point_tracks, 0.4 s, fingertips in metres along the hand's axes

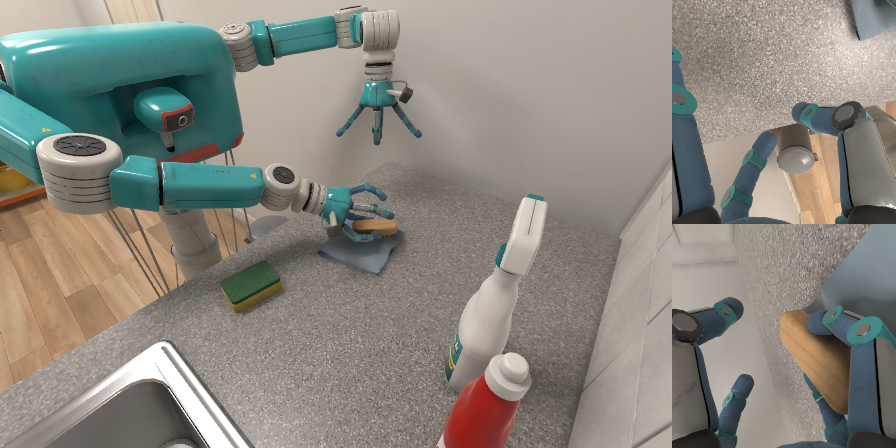R 86 -12 654, 91 26 31, -35 10 93, 66, tips 0 -47 123, 32 0 123, 0 33 123, -46 0 123. L 99 -204 736, 6 83 56, -22 56 -80, 22, tips 0 17 123, 92 0 112, 0 -18 123, -93 0 111. Camera 454, -2 -80 -60
0: (323.2, 201.0, 0.617)
1: (386.3, 214.7, 0.614)
2: (367.0, 219.6, 0.694)
3 thumb: (0.000, -0.047, 0.123)
4 index: (0.032, 0.000, 0.123)
5 middle: (0.000, 0.033, 0.123)
6 ring: (-0.046, 0.000, 0.123)
10: (377.6, 81.5, 0.669)
11: (376.0, 139.5, 0.719)
12: (378.0, 133.6, 0.752)
13 thumb: (0.000, 0.017, 0.123)
14 index: (0.092, 0.000, 0.112)
15 middle: (0.000, -0.018, 0.123)
16 ring: (-0.093, 0.000, 0.111)

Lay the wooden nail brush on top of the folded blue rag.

0: (323.4, 204.2, 0.621)
1: (385.6, 217.9, 0.620)
2: (367.2, 222.3, 0.697)
4 index: (0.028, 0.000, 0.122)
5 middle: (0.000, 0.028, 0.122)
10: (377.5, 81.5, 0.669)
11: (376.0, 139.5, 0.719)
12: (377.9, 133.6, 0.752)
14 index: (0.096, 0.000, 0.108)
15 middle: (0.000, -0.017, 0.123)
16 ring: (-0.096, 0.000, 0.108)
